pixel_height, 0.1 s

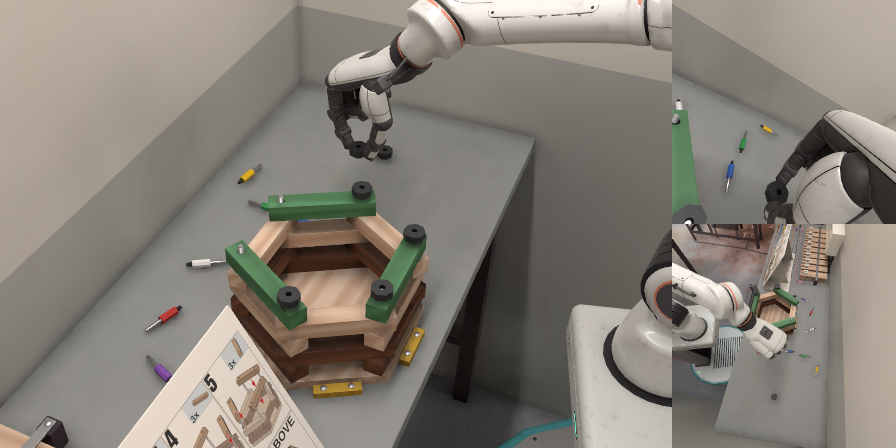R 36 789 1113, 1 100 1, -74 0 67, 12, tips 21 42 176, 22 87 179, 9 64 89, -14 61 80, -31 59 72. Base. Camera 969, 0 65 76, 100 0 0

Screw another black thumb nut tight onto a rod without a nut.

R335150200498464501488t501517496i503483495m500499500r500500500l501500500 B500500500
